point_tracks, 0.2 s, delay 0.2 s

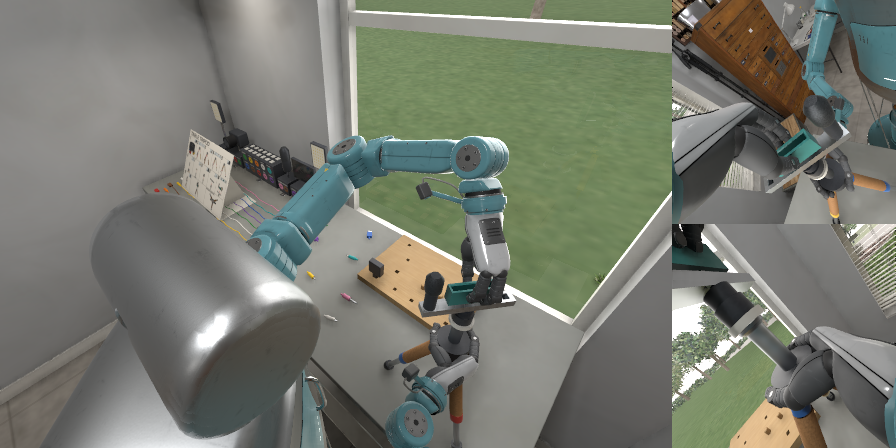R 247 229 680, 9 -58 81, 100 3 -9, 35, tips 16 21 123, 24 74 124, 6 67 124. L 236 112 540, 4 77 64, -14 -63 76, 15, tips 15 -31 124, 24 -61 125, 7 -62 125. Base. Camera 863, -6 -76 -65
0: (461.6, 382.9, 0.583)
1: (435.7, 327.3, 0.682)
2: (461.6, 328.9, 0.677)
3: (0.016, 0.021, 0.123)
4: (0.024, 0.074, 0.124)
5: (0.006, 0.067, 0.124)
10: (490.3, 236.7, 0.463)
11: (466.7, 280.3, 0.554)
12: (476.2, 296.2, 0.527)
13: (0.015, -0.031, 0.124)
14: (0.024, -0.061, 0.125)
15: (0.007, -0.062, 0.125)
base: (0.000, 0.000, 0.000)

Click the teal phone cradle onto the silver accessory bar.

0: (461.5, 383.1, 0.583)
1: (439.3, 327.7, 0.682)
2: (458.0, 328.8, 0.678)
3: (0.014, 0.034, 0.121)
4: (0.023, 0.065, 0.123)
5: (0.007, 0.063, 0.122)
10: (489.7, 238.8, 0.465)
11: (468.4, 284.8, 0.550)
12: (473.8, 293.9, 0.535)
13: (0.019, -0.061, 0.113)
14: (0.021, -0.044, 0.119)
15: (0.005, -0.048, 0.118)
